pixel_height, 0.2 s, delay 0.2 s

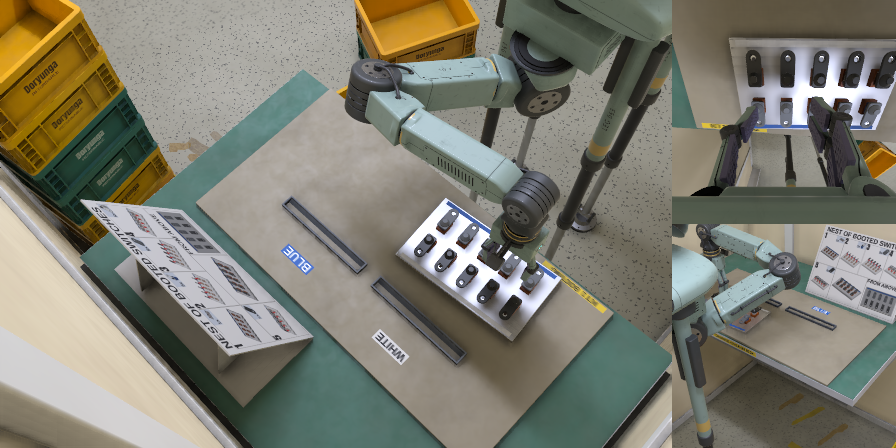R 227 1261 522, 0 100 -1, -75 1 66, 66. Base. Camera 1376, -7 90 44, 100 8 0

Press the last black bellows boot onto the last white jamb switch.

R499234125501500500515 B500500500
